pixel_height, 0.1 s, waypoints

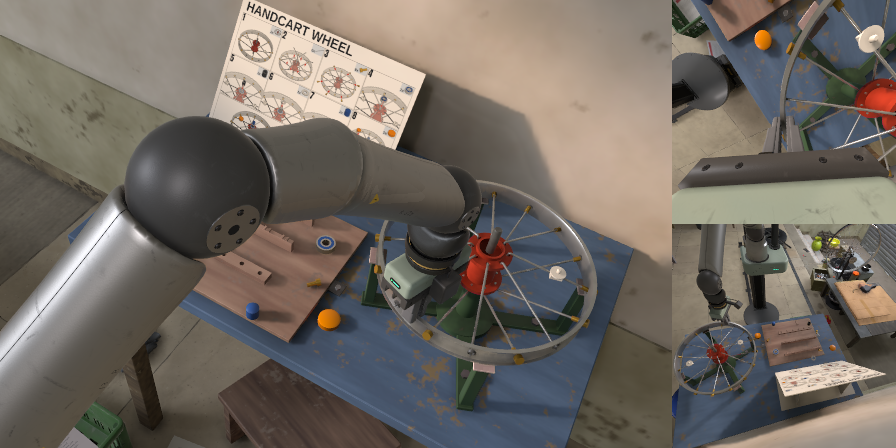R 174 762 520, 1 100 0, 78 0 62, 7. Camera 916, 6 75 66, 100 -9 0

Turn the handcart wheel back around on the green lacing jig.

R396291154500520501493
